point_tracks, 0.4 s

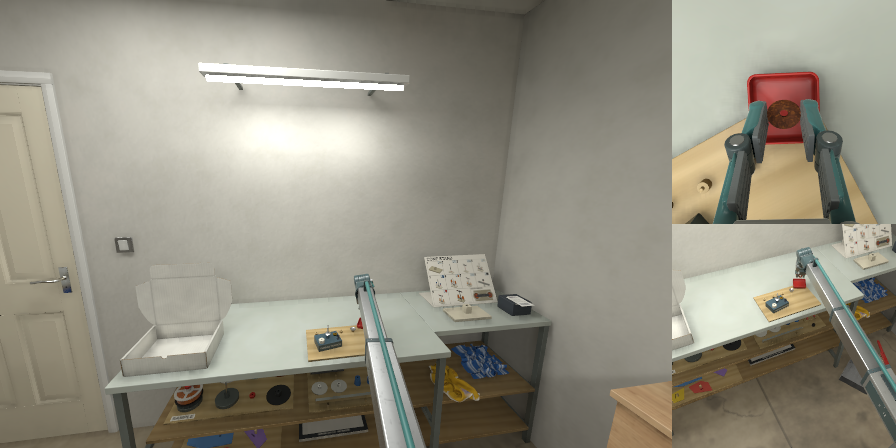R 152 444 1298, 14 79 59, 95 5 -30, 27. Base. Camera 765, 0 -98 -18
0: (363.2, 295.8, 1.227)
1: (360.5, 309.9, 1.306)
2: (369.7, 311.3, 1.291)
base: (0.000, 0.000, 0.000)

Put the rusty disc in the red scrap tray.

0: (363.2, 300.4, 1.232)
1: (360.9, 314.0, 1.310)
2: (369.0, 315.3, 1.298)
